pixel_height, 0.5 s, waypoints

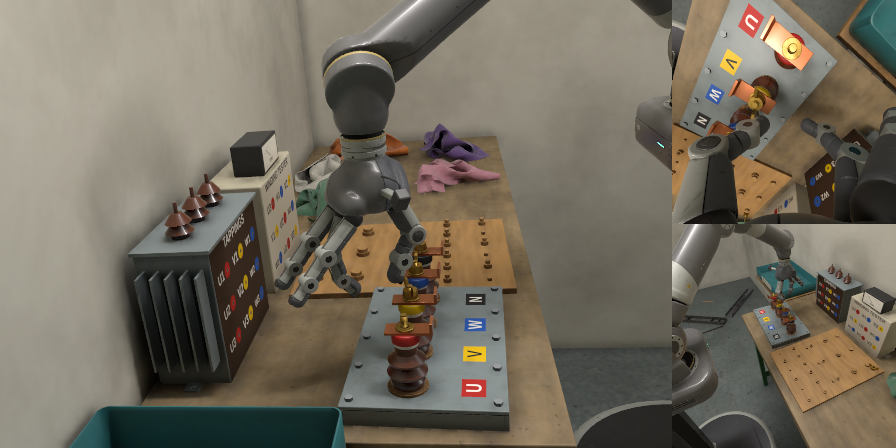R 12 415 883, 0 100 0, -93 0 -38, 42, tips 0 -32 175, 30 125 157, 0 34 178, -30 125 157. Camera 573, -4 35 94, 99 10 0

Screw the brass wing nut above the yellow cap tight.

R405278157500472500504t500495501i500500501m500499500r500500500
